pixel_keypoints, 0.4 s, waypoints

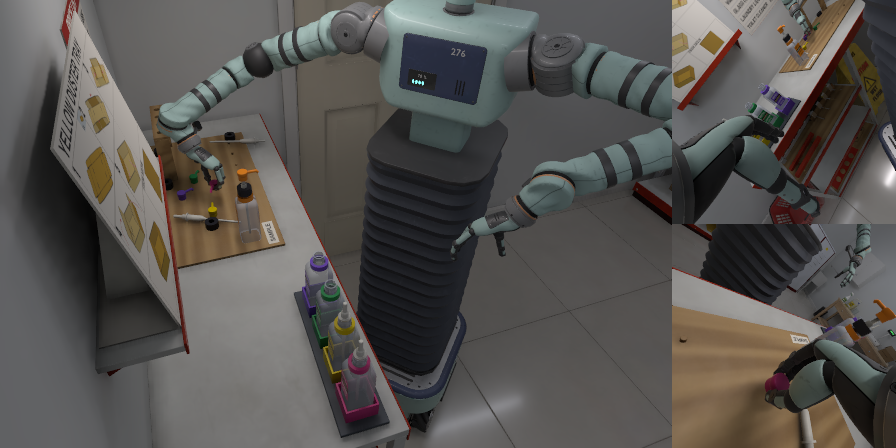R -341 -113 1377, -2 76 65, 85 35 -39, 16, tips 13 23 105, 19 53 106, 4 52 105. L 292 59 1009, -1 76 65, 100 -2 4, 81, tips 13 10 103, 18 -89 104, 3 -90 105. Base. Camera 879, 1 -76 -65

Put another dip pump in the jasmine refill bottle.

R381391522383442519390445524t502512497i499492497m500497498 L653473500664541500616542500 B500500500
